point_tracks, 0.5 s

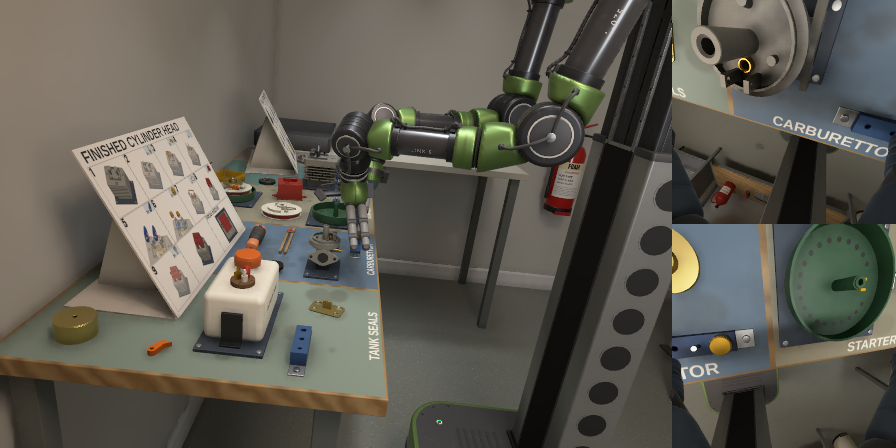R 57 -31 1188, -21 80 57, 3 -58 82, 126, tips 0 -102 127, 12 102 129, -12 102 129. L 44 47 983, 5 100 8, -2 -8 100, 126, tips 0 103 127, 12 -103 129, -12 -103 128. Base. Camera 426, 9 -94 -34
0: (369.1, 171.1, 1.120)
1: (357.5, 227.7, 1.128)
2: (356.9, 196.2, 1.247)
3: (0.000, -0.102, 0.127)
4: (0.012, 0.102, 0.129)
5: (-0.012, 0.102, 0.129)
10: (353.1, 188.5, 0.973)
11: (353.4, 240.8, 1.056)
12: (358.1, 249.5, 0.910)
13: (0.000, 0.103, 0.127)
14: (0.012, -0.103, 0.129)
15: (-0.012, -0.103, 0.128)
base: (0.000, 0.000, 0.000)

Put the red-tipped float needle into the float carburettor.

0: (367.8, 168.1, 1.116)
1: (356.8, 224.9, 1.124)
2: (354.8, 193.5, 1.243)
3: (0.000, -0.106, 0.123)
10: (354.5, 184.8, 0.969)
11: (354.4, 237.5, 1.052)
12: (361.0, 245.9, 0.906)
13: (0.000, 0.105, 0.125)
15: (-0.012, -0.102, 0.129)
